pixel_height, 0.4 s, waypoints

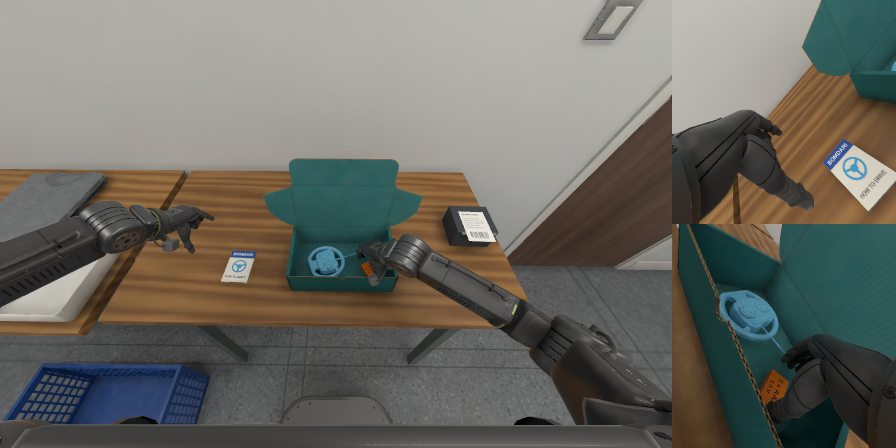R 90 599 346, 0 100 0, -49 0 87, 60, tips 13 3 105, 18 75 105, 4 75 105, -10 76 102, -22 75 92. L -336 481 371, 3 99 13, -25 13 -96, 58, tips 13 9 103, 12 -87 104, 5 -37 63, -8 -34 55, -18 -33 50. Base. Head 0 50. Camera 639, 0 77 64, 100 0 0

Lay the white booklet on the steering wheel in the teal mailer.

R390247120503509501501t500500500i500500500m500500500r500499500l499502499 L211239131497554504501t500500500i500500500m500500500r500499500l500500500 B500500500
